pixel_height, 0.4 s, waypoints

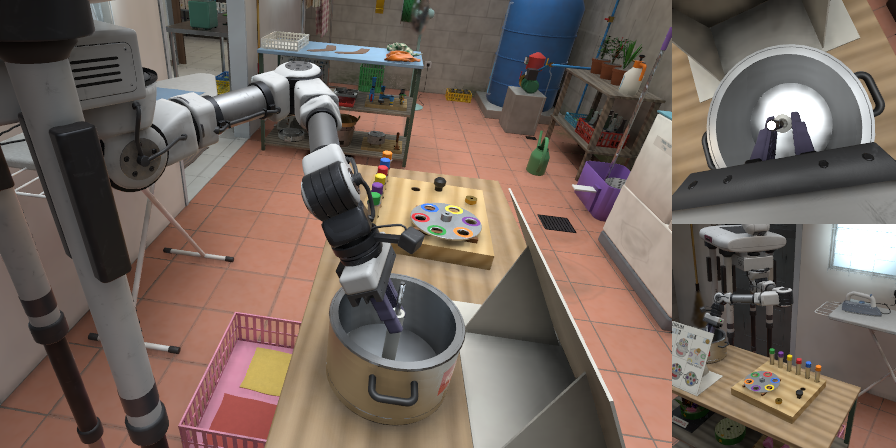R 120 449 471, 49 86 -14, -28 0 -96, 21. Base. Camera 570, 4 52 85, 100 -7 0

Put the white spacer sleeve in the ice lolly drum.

R394317121500500500518 B500500500
